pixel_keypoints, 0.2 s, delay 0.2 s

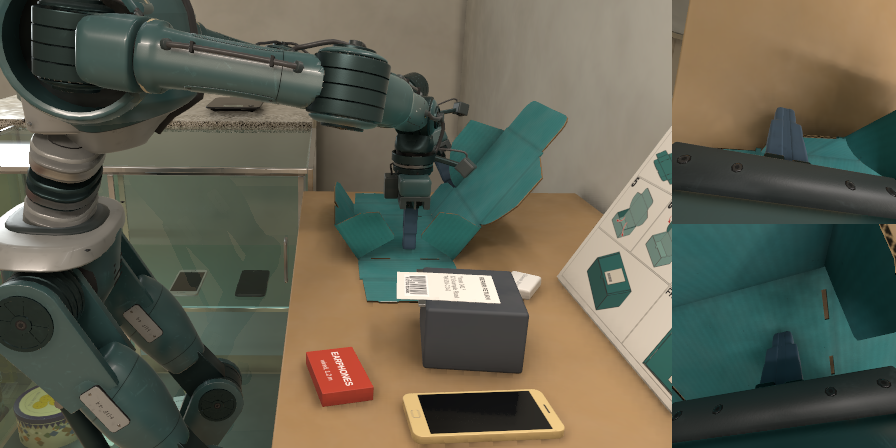R 122 28 1058, -1 94 33, -1 33 -94, 0. L 231 -74 1268, 42 90 12, 0 13 -99, 0. Base. Camera 1204, 1 -95 -32

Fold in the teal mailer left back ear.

R574432505570532507571539502 L568352494590436478589438478 B500500500
